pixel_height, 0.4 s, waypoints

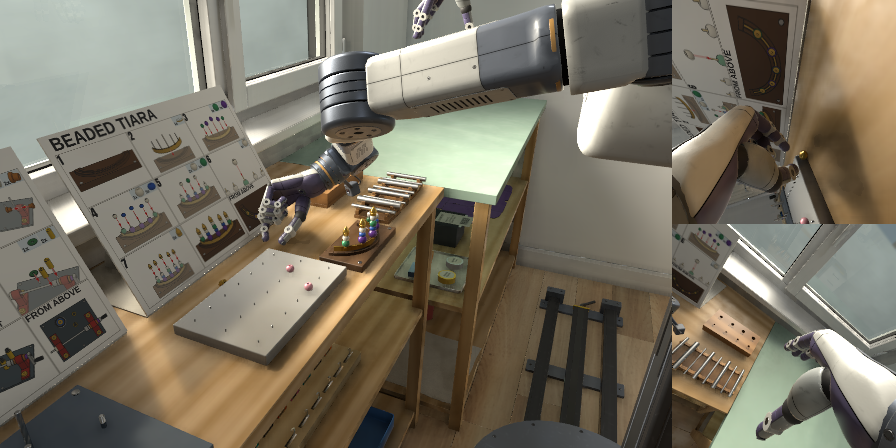R 226 119 1152, 0 100 0, -89 0 45, 96, tips 15 -12 123, 21 106 124, 4 106 125, -13 107 122, -28 104 102. L -116 441 854, -29 61 -73, 93 0 -37, 9, tips 15 -29 125, 15 -64 126, 6 -43 74, -10 -40 66, -21 -39 59. Base. Camera 475, 0 44 90, 100 1 0

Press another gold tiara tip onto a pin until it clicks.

R443033356 L273239026500500500501t500500500i500499500m500500500r500500500l500500500
